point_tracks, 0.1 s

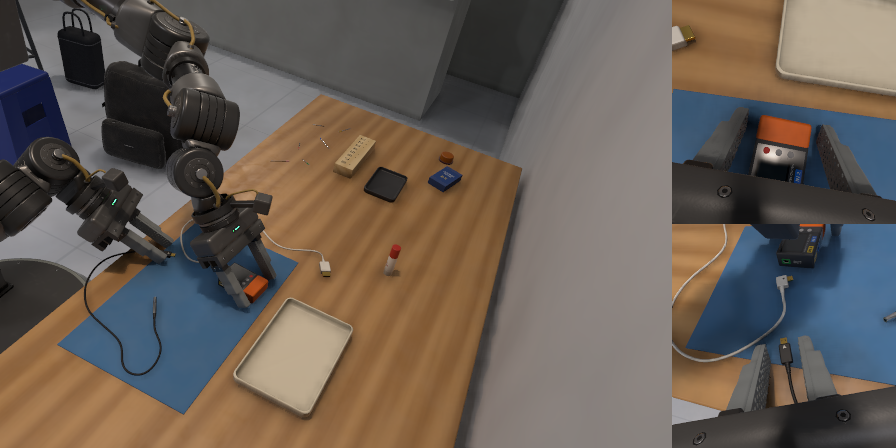R -296 41 823, 66 59 46, -4 64 -77, 28. L -132 101 794, 37 85 36, -46 51 -73, 65. Camera 1425, 18 -75 -64
0: (97.3, 203.4, 0.767)
1: (164.4, 237.6, 0.841)
2: (155.4, 256.8, 0.805)
10: (220.6, 221.8, 0.751)
11: (238.6, 301.0, 0.763)
12: (269.0, 269.6, 0.825)

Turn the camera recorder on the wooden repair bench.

0: (97.6, 203.8, 0.768)
1: (164.6, 237.9, 0.842)
2: (155.7, 257.1, 0.805)
10: (220.7, 221.7, 0.751)
11: (238.6, 300.8, 0.763)
12: (269.0, 269.5, 0.825)
